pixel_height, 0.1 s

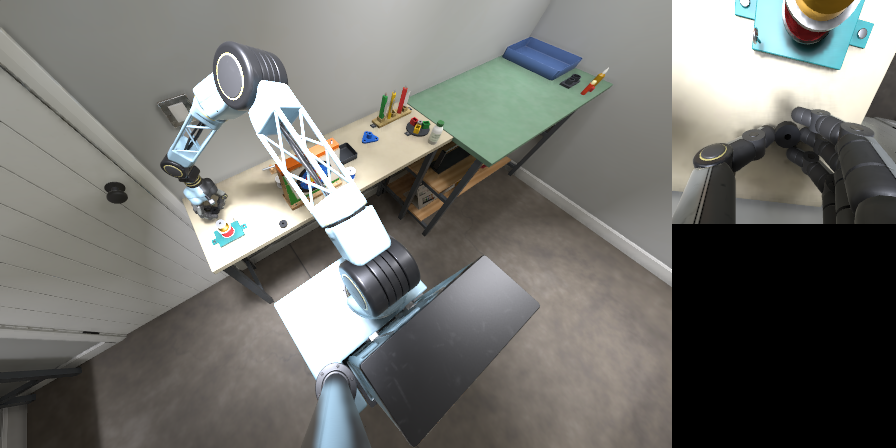R -538 833 553, -2 100 -2, -73 -3 -68, 30, tips 0 -23 174, 30 18 176, 0 30 179, -30 15 176. Base. Camera 864, 0 87 49, 100 0 0

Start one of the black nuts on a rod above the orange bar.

R217203060500486500486t500500500i500504502m500489497r500504502 B500500500
